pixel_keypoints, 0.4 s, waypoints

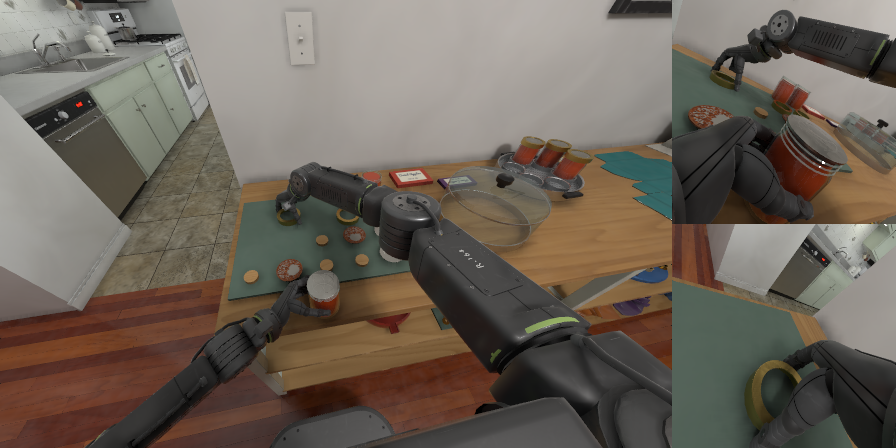R -153 -28 730, 0 71 71, -78 -44 45, 81, tips 12 -9 104, 19 87 105, 5 88 105, -8 33 56, -18 33 50. L -29 162 507, 94 9 33, 18 70 -69, 66, tips 12 -1 105, 17 -81 107, 3 -78 106, -11 -77 103, -23 -78 90. Base. Head -11 45. Camera 1281, 0 -71 -71

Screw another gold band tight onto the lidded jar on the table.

R446440500462495503443477497t500507501i501494500m500494500r500500499l500499499 L431607500489627513484585492t503466496i500510501m501511499r501505499l500499500 B500501500
